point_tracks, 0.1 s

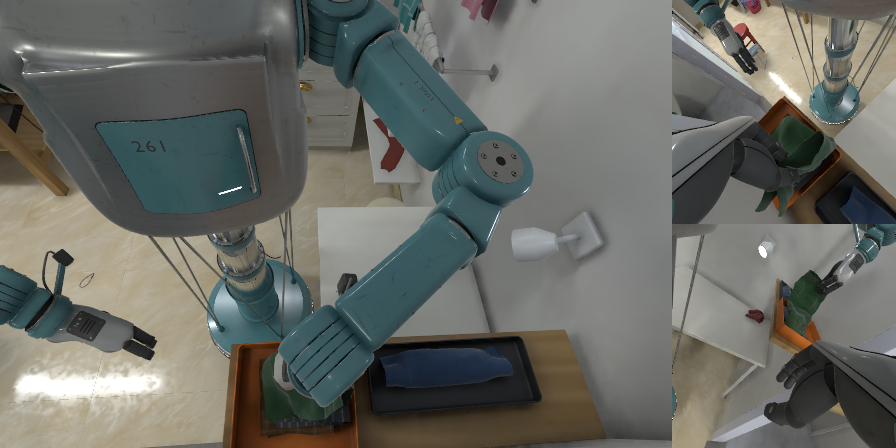R -363 215 632, 1 53 85, 95 27 -18, 33, tips 15 23 125, 21 71 126, 4 71 125. L -12 220 524, 46 44 77, 89 -25 -39, 0, tips 15 -35 126, 20 -48 125, 5 -46 125. Base. Camera 1079, 8 -51 -86
0: (96.3, 322.3, 0.531)
1: (122.9, 336.5, 0.637)
2: (147.5, 346.2, 0.628)
3: (0.015, 0.023, 0.125)
4: (0.021, 0.071, 0.126)
5: (0.004, 0.071, 0.125)
10: (280.7, 357.7, 0.431)
11: (333.2, 368.8, 0.520)
12: (321.5, 369.9, 0.527)
13: (0.015, -0.035, 0.126)
14: (0.020, -0.048, 0.125)
15: (0.005, -0.046, 0.125)
base: (0.000, 0.000, 0.000)

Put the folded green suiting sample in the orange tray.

0: (96.3, 322.3, 0.531)
1: (122.8, 336.5, 0.637)
2: (147.4, 346.2, 0.628)
3: (0.015, 0.023, 0.124)
4: (0.021, 0.071, 0.125)
10: (286.6, 360.2, 0.437)
11: (336.3, 370.5, 0.526)
12: (324.6, 371.6, 0.534)
13: (0.017, -0.058, 0.117)
14: (0.019, -0.035, 0.119)
15: (0.005, -0.041, 0.122)
